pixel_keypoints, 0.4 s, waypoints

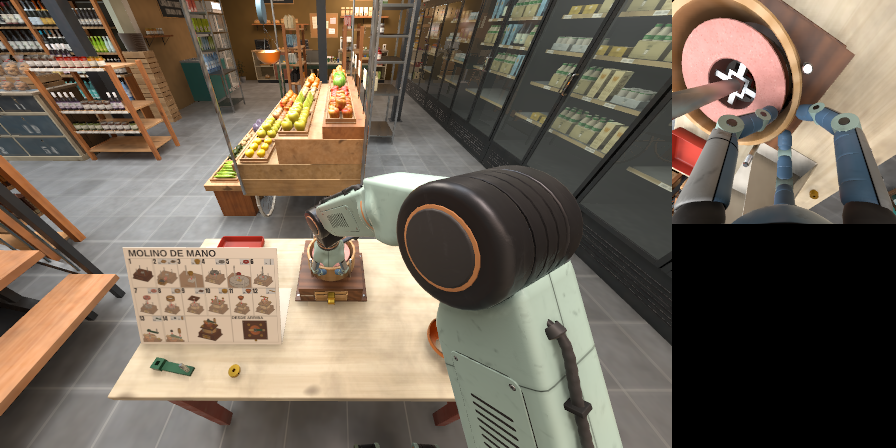R -17 137 707, 2 60 80, 0 80 -60, 27, tips 0 -17 148, 20 13 147, -20 13 147. Base. Head 0 41. Camera 717, 0 -75 -66

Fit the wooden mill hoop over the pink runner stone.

R492531490494553487494569494t500503498i500500500m500498500 B500500500
